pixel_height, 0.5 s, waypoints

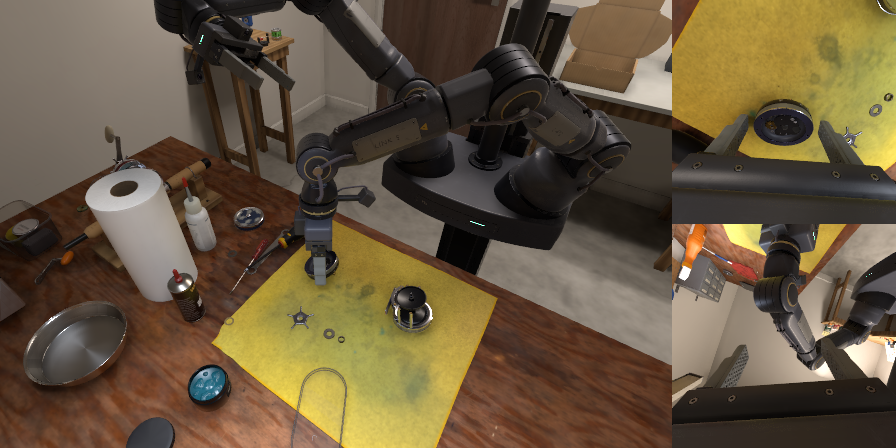R -106 251 608, 76 37 -52, 38 39 84, 91. L -31 563 484, 0 99 -15, 1 -15 -99, 87. Base. Camera 594, 0 69 73, 100 0 0

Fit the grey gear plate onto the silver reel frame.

R271080343500500500500 L320261031500500500486 B500500500
